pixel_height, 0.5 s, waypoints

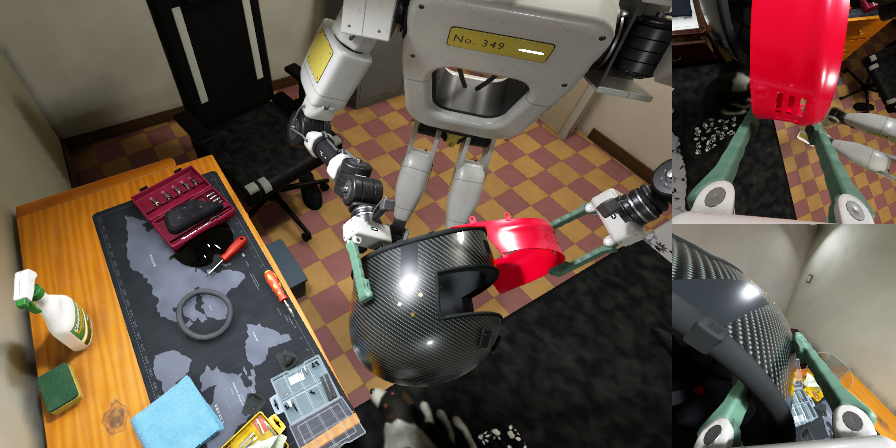R 106 721 367, 7 9 -99, -86 -50 -10, 28. L 474 695 463, -53 85 -1, -13 -7 99, 72. Camera 1022, 3 80 60, 100 -4 0

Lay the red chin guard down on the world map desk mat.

R350298288500503499472 L549250328500500500494
